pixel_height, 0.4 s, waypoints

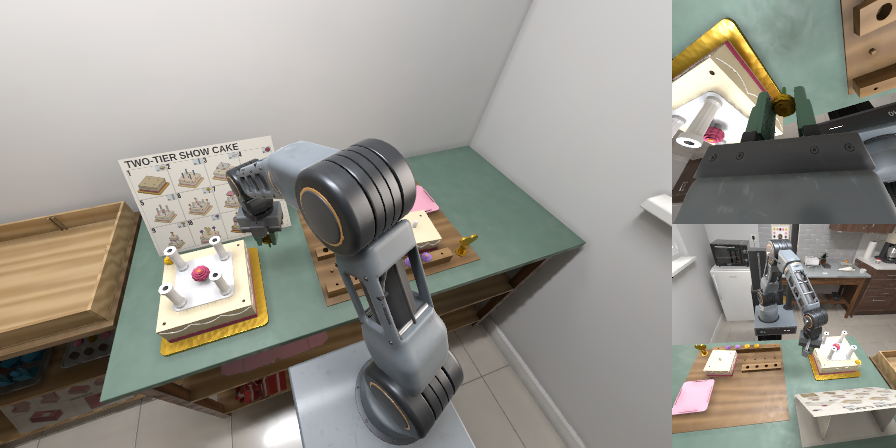R -180 531 423, 0 100 -1, 100 0 4, 27. Base. Camera 682, 0 75 66, 100 0 0

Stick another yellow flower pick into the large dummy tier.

R238231149501509501494
